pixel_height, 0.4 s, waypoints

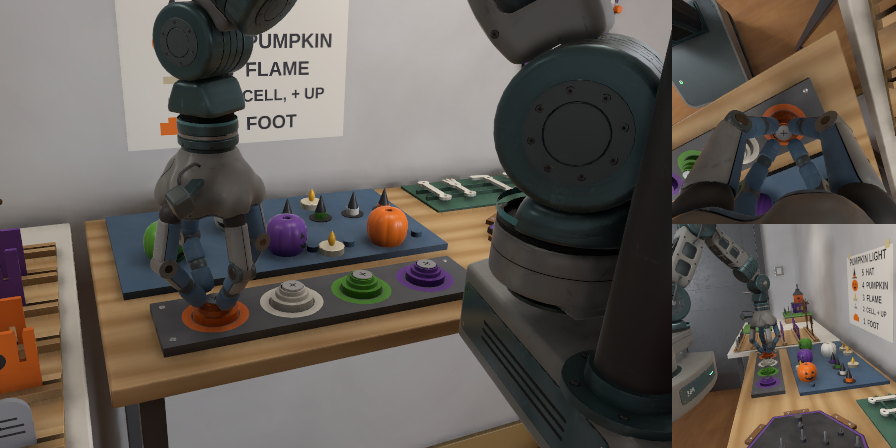R -120 331 606, 0 100 0, -65 0 76, 24, tips 0 -22 157, 21 0 157, 0 21 157, -21 0 157. Camera 377, 2 38 92, 100 -4 0

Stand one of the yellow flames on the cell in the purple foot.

R212251086500499500503t500500500i502500501m500502501r498500501
